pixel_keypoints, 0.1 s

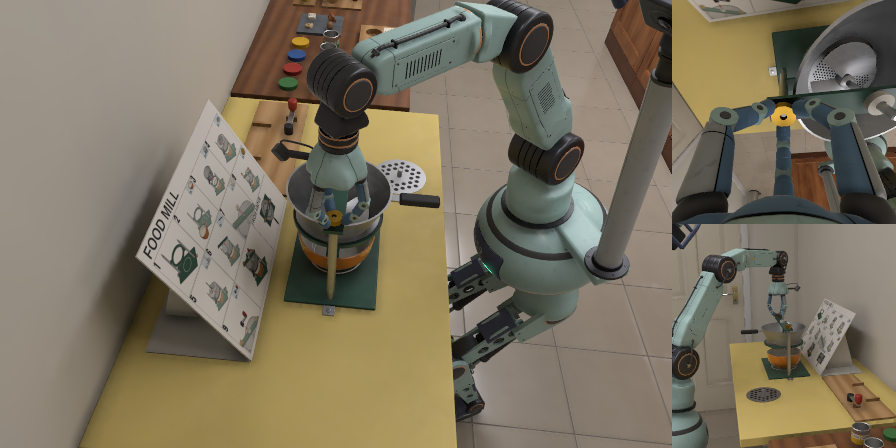R -4 -16 933, -4 70 71, 66 -51 55, 23, tips 0 -20 147, 16 10 146, -18 9 147. Base. Camera 882, 4 -70 -71

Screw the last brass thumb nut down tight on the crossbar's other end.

R501401500493492502502477498t500499500i501500500m500501500 B500500500
